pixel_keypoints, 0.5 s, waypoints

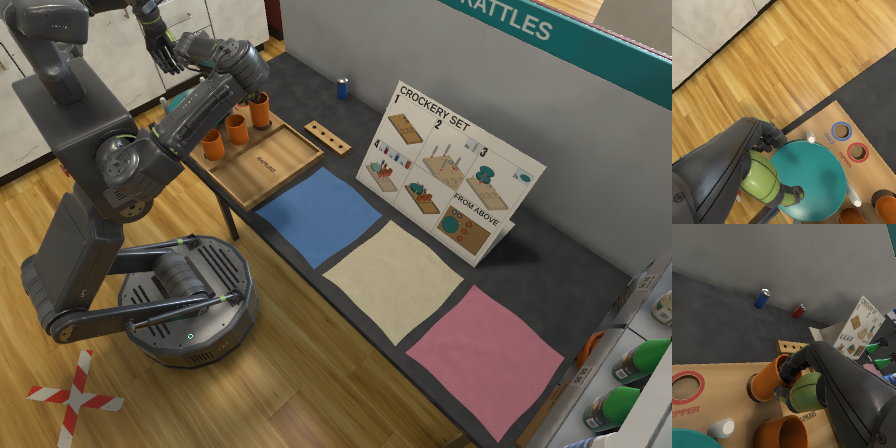R -260 -370 1268, 8 57 82, 99 -14 0, 0, tips 15 39 124, 24 55 125, 8 53 125, -10 43 56, -22 42 51. L -470 -485 1292, 50 77 39, 50 11 -86, 67, tips 15 -6 125, 21 -88 125, 4 -88 125, -12 -88 122, -27 -90 109. Base. Camera 1753, 0 -57 -82

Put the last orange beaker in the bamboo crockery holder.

R400264507411317505416316505t500516494i499495498m498488493r500500500l501499501 L320206500t500501500i500500500r500500500l499500500 B500500500
